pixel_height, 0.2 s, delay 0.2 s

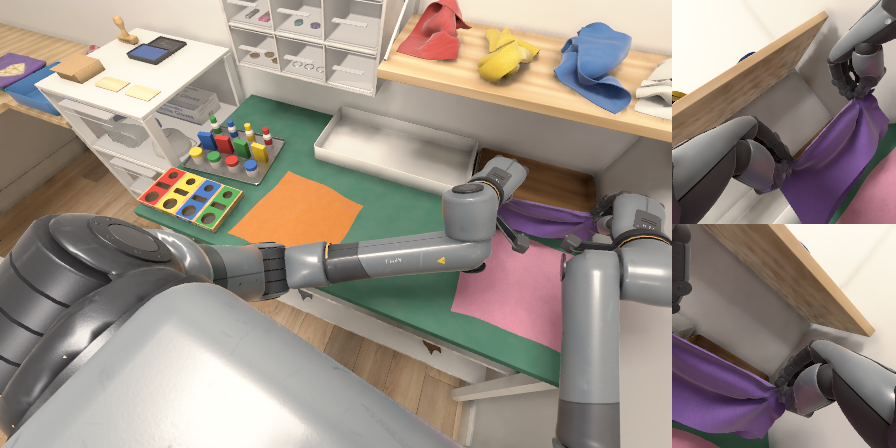R 512 458 322, 30 84 45, 47 -54 70, 0, tips 16 46 121, 25 58 124, 6 58 124, -13 53 121. L 342 459 390, 36 85 39, -57 53 -63, 0, tips 17 -46 120, 24 -58 124, 6 -56 124, -13 -53 121. Base. Camera 611, 0 83 56, 100 0 0

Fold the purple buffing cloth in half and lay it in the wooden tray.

R597217153500500500500t505526486i498480491m500490495r500500500 L499191152500500500500t505475486i498520491m500508496r500500500 B505500500
